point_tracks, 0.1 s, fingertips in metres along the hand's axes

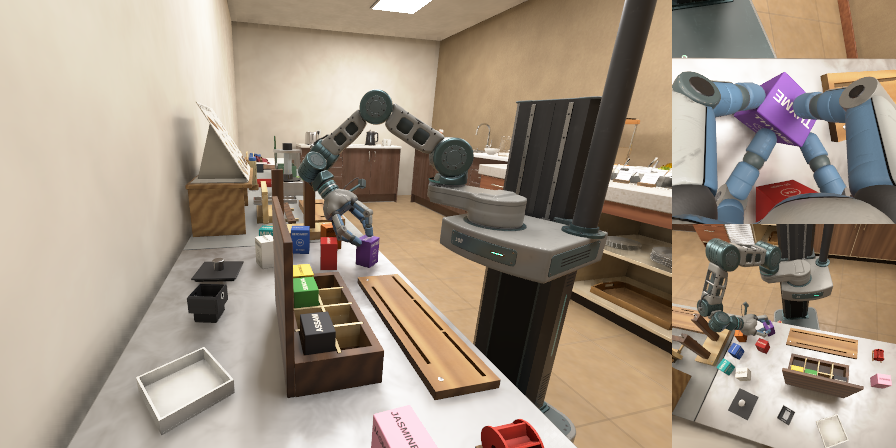R 77 39 930, 57 80 -16, -55 22 -81, 50, tips 0 -36 157, 24 0 154, 0 34 157, -23 0 154. Camera 376, 2 -96 -28
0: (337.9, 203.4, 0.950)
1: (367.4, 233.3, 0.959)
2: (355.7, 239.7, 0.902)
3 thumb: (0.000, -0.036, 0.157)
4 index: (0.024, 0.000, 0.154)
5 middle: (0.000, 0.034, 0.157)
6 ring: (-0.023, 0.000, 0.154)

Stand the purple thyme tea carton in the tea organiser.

0: (337.9, 203.4, 0.950)
1: (366.3, 233.9, 0.953)
2: (357.0, 238.9, 0.908)
3 thumb: (0.000, -0.028, 0.155)
4 index: (0.023, 0.000, 0.153)
5 middle: (0.000, 0.022, 0.153)
6 ring: (-0.022, 0.000, 0.154)
